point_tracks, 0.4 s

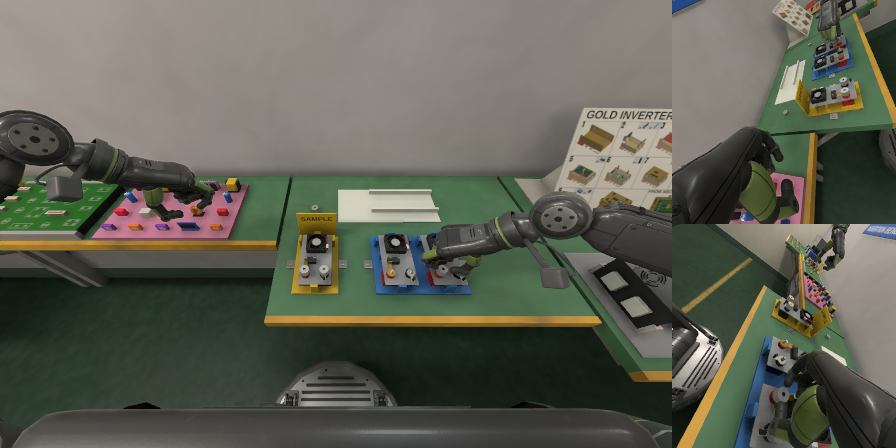R 236 102 499, 1 64 77, -97 -19 17, 12, tips 18 27 107, 18 65 108, 6 45 63, -10 43 56, -22 41 51. L -303 -23 474, 0 64 76, -82 44 -37, 15, tips 17 -26 106, 17 -68 108, 6 -44 74, -10 -40 66, -21 -39 60. Base. Head 0 50. Camera 497, 0 -64 -77
0: (464.4, 236.4, 0.407)
1: (448.8, 270.3, 0.496)
2: (433.5, 267.0, 0.502)
3: (0.018, 0.027, 0.107)
4: (0.018, 0.065, 0.108)
5: (0.006, 0.045, 0.063)
6: (-0.010, 0.043, 0.056)
7: (-0.022, 0.041, 0.051)
10: (157.1, 164.0, 0.382)
11: (182.9, 215.5, 0.467)
12: (200.2, 208.6, 0.480)
13: (0.017, -0.026, 0.106)
14: (0.017, -0.068, 0.108)
15: (0.006, -0.044, 0.074)
16: (-0.010, -0.040, 0.066)
17: (-0.021, -0.039, 0.060)
base: (0.000, 0.000, 0.000)
head: (-0.002, 0.872)

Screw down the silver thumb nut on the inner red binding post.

0: (463.3, 236.6, 0.406)
1: (444.5, 265.0, 0.504)
2: (435.1, 272.5, 0.492)
4: (0.017, 0.066, 0.108)
5: (0.006, 0.043, 0.073)
6: (-0.010, 0.041, 0.063)
7: (-0.022, 0.040, 0.057)
10: (157.2, 164.0, 0.382)
11: (182.9, 215.5, 0.468)
12: (200.4, 208.5, 0.480)
17: (-0.021, -0.039, 0.059)
